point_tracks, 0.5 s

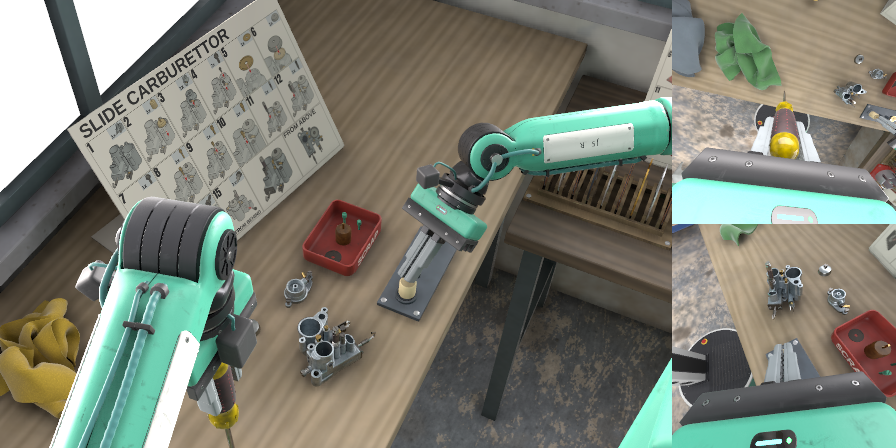R 108 71 1237, -51 83 23, -69 -55 47, 2. L -113 156 815, 5 67 74, 41 -69 59, 31. Base. Camera 1053, -1 -65 -76
0: (452.7, 202.6, 1.210)
1: (414.3, 275.4, 1.231)
2: (403.3, 266.7, 1.242)
10: (197.0, 311.6, 0.726)
11: (231.2, 363.7, 0.830)
12: (205.6, 406.1, 0.800)
base: (0.000, 0.000, 0.000)

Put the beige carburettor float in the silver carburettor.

0: (455.2, 173.3, 1.162)
1: (415.5, 249.8, 1.184)
2: (403.5, 240.5, 1.195)
10: (197.0, 311.5, 0.725)
11: (223.7, 376.1, 0.821)
12: (213.7, 392.8, 0.809)
